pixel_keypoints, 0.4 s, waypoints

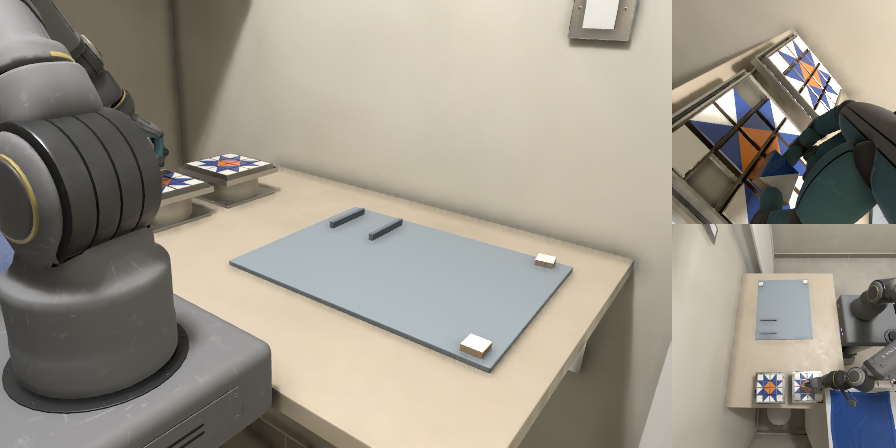R -320 -84 899, -3 93 36, 59 -28 76, 12, tips 14 22 91, 14 56 92, 5 37 53. Base. Camera 346, 3 -93 -36

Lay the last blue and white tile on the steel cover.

R285323507288431512299427501t500505498i501493497m500500500 B500500500
